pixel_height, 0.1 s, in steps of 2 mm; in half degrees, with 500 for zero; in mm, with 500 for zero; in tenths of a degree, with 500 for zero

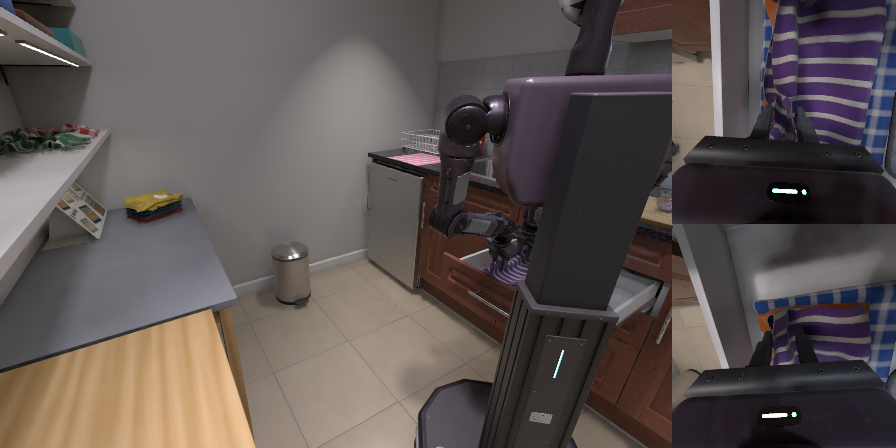R 792 675 1224, 9 98 20, 45 14 -88, 32. L 657 674 1153, 24 93 28, 46 14 -88, 32. Base. Camera 1356, -1 39 92, 100 2 0

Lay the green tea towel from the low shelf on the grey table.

R520253341500500500500 L497261342 B500500500
